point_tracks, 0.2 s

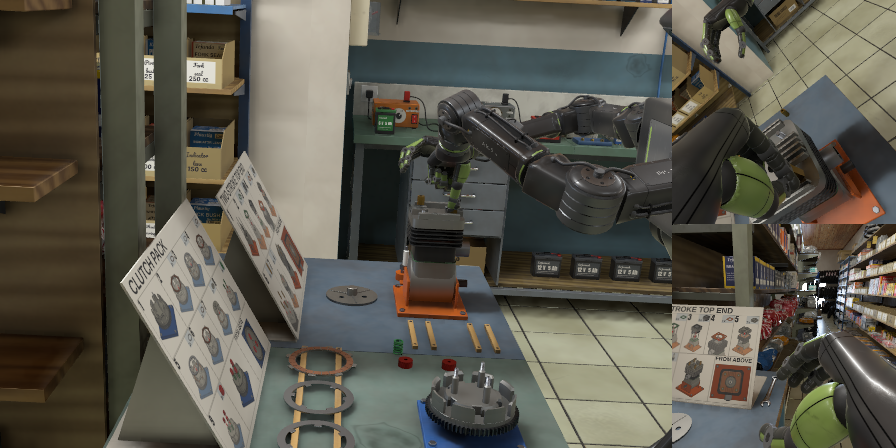R 195 -125 1946, -51 74 -43, -83 -56 2, 47, tips 15 16 124, 21 78 126, 4 78 126, -13 78 122, -28 80 109. L 231 -37 1608, -4 96 26, -4 26 -96, 0, tips 10 -42 122, 19 -37 118, 7 -44 63, -10 -41 57, -22 -41 52. Base. Camera 611, 5 -96 -27
0: (440.4, 135.1, 1.998)
1: (428.8, 178.3, 1.945)
2: (405.4, 162.6, 1.947)
3: (0.015, 0.016, 0.124)
4: (0.021, 0.078, 0.126)
5: (0.004, 0.078, 0.126)
6: (-0.013, 0.078, 0.122)
7: (-0.028, 0.080, 0.109)
10: (458.0, 143.3, 1.577)
11: (453.5, 205.1, 1.599)
12: (452.4, 202.7, 1.618)
13: (0.010, -0.042, 0.122)
14: (0.019, -0.037, 0.118)
15: (0.007, -0.044, 0.063)
16: (-0.010, -0.041, 0.057)
17: (-0.022, -0.041, 0.052)
base: (0.000, 0.000, 0.000)

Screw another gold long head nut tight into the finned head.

0: (440.3, 135.1, 2.000)
1: (428.7, 178.1, 1.948)
2: (405.3, 162.4, 1.949)
4: (0.021, 0.077, 0.126)
10: (457.8, 142.6, 1.581)
11: (452.0, 204.1, 1.604)
12: (453.5, 201.8, 1.623)
13: (0.016, -0.046, 0.121)
14: (0.017, -0.048, 0.122)
15: (0.007, -0.044, 0.067)
16: (-0.010, -0.041, 0.058)
17: (-0.022, -0.041, 0.053)
